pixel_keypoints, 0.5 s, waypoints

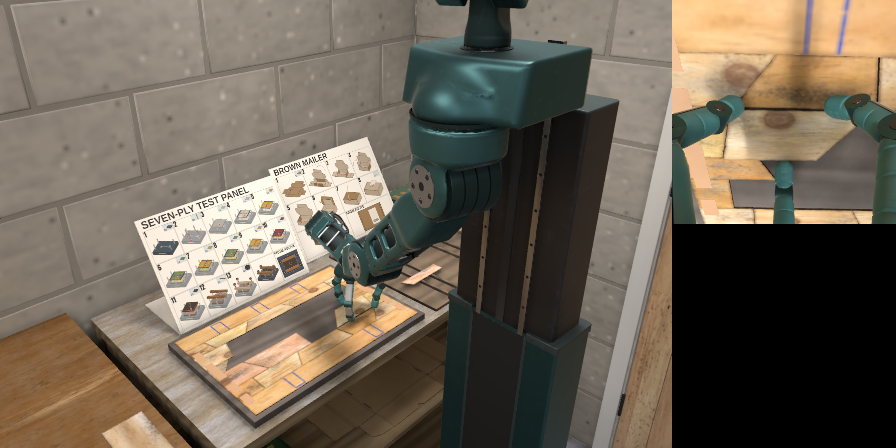R 51 207 1462, 6 91 41, -97 16 -20, 78, tips 0 -47 152, 41 24 152, -41 24 152. Base. Camera 867, -3 -90 -44

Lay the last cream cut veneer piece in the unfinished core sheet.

R518559497540617497500628496t500500500i500500500m500499500 B500500500
